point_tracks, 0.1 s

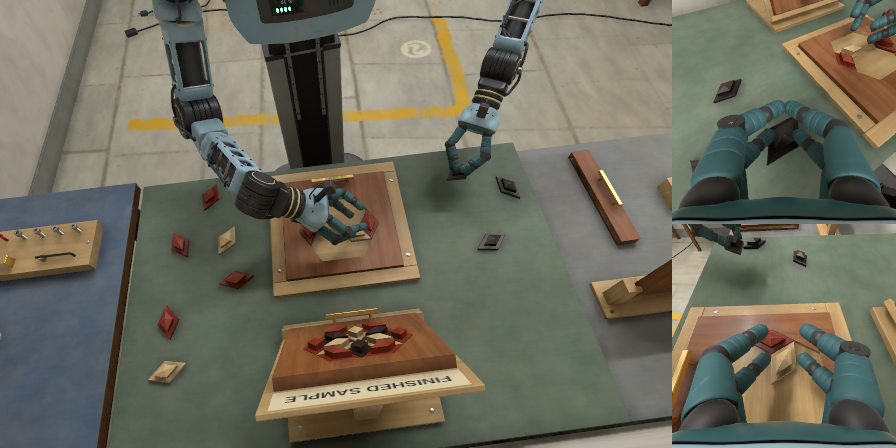R 38 -9 868, 83 21 52, 9 87 -49, 31, tips 19 -24 131, 19 24 131, -19 24 131, -19 -24 131. L 277 -128 912, -32 93 19, -90 -36 24, 0, tips 19 7 130, 19 -6 130, -19 -18 131, -19 18 131. Base. Camera 1653, -4 -49 -87
0: (303.6, 205.7, 0.807)
1: (351.9, 208.5, 0.881)
2: (354.5, 229.6, 0.856)
3: (0.019, -0.024, 0.131)
4: (0.019, 0.024, 0.131)
5: (-0.019, 0.024, 0.131)
6: (-0.019, -0.024, 0.131)
10: (481.2, 112.0, 0.890)
11: (456.0, 163.7, 0.915)
12: (464.8, 166.6, 0.910)
13: (0.019, 0.007, 0.130)
14: (0.019, -0.006, 0.130)
15: (-0.019, -0.018, 0.131)
16: (-0.019, 0.018, 0.131)
base: (0.000, 0.000, 0.000)

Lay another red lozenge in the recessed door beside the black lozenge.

0: (283.0, 197.4, 0.790)
1: (335.8, 206.4, 0.858)
2: (334.4, 228.3, 0.833)
3: (0.019, -0.023, 0.132)
5: (-0.019, 0.023, 0.132)
10: (463.0, 112.4, 0.870)
11: (438.5, 165.6, 0.894)
12: (447.5, 168.5, 0.889)
13: (0.019, 0.005, 0.130)
14: (0.019, -0.004, 0.129)
15: (-0.019, -0.011, 0.129)
16: (-0.019, 0.012, 0.129)
